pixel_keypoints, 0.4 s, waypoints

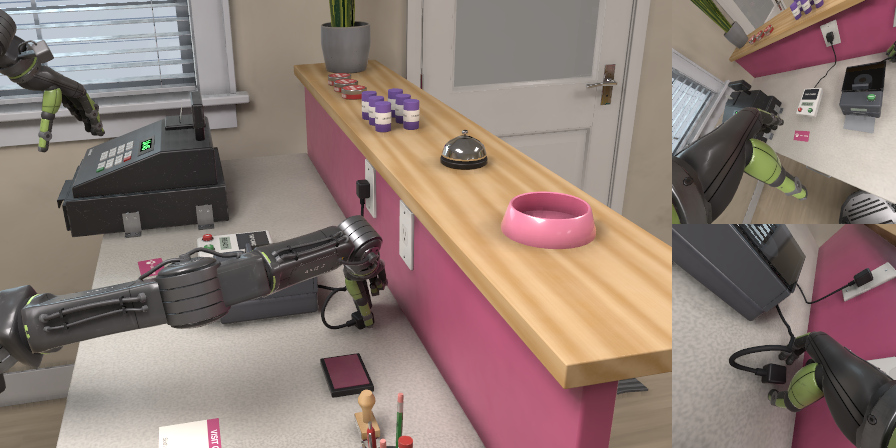R 56 164 1333, 24 89 39, -10 -38 92, 49, tips 15 15 124, 24 79 126, 6 79 125, -10 41 66, -21 39 60. L -473 -155 1271, 3 92 39, -54 34 -77, 96, tips 15 12 123, 21 -106 124, 4 -106 125, -13 -107 122, -28 -104 102. Camera 697, -3 -92 -39

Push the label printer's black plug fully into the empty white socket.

R513550501530648499524619503t500500500i500500500m500500500r500500500l500500500 L225269500209381500263358500
